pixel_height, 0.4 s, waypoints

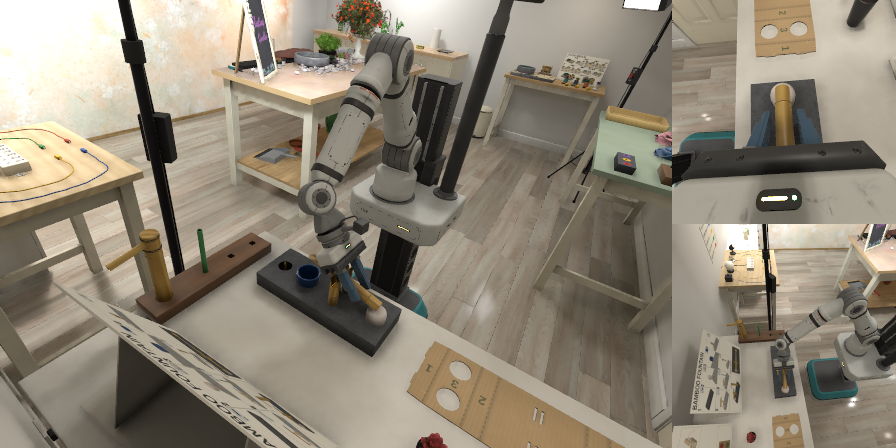R 109 551 555, 50 79 -35, -57 -1 -82, 36. Base. Camera 647, 6 56 82, 99 -10 0

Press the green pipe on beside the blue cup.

R358281116500500500500 B500500500
